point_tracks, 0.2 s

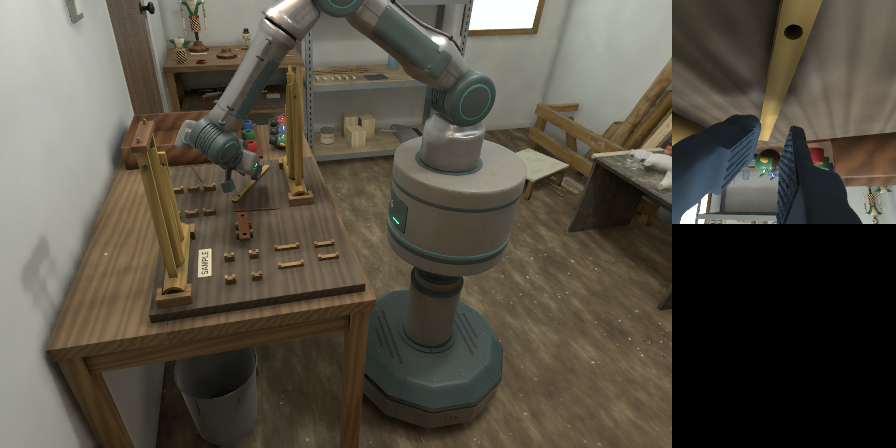R -233 -141 1139, 6 12 99, -93 -36 10, 19. Base. Camera 1356, 2 -83 -56
0: (231.8, 156.5, 1.020)
1: (252.2, 171.4, 1.137)
2: (238.5, 166.2, 1.141)
base: (0.000, 0.000, 0.000)

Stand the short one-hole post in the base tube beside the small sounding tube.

0: (232.2, 158.5, 1.022)
1: (252.5, 173.2, 1.139)
2: (238.8, 168.0, 1.143)
